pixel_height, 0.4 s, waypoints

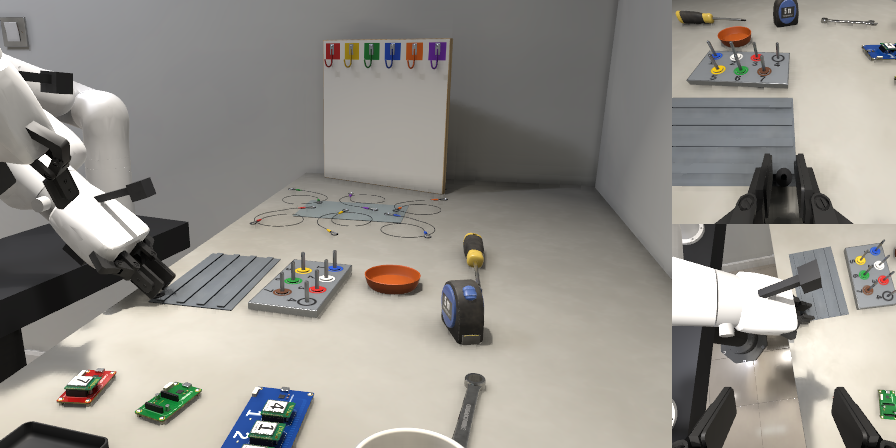R -344 147 655, 12 90 42, 92 6 -38, 89. L -259 301 774, 74 65 -17, -23 0 -97, 24. Camera 336, 0 28 96, 100 0 0

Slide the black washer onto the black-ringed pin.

R031186188 L151278030
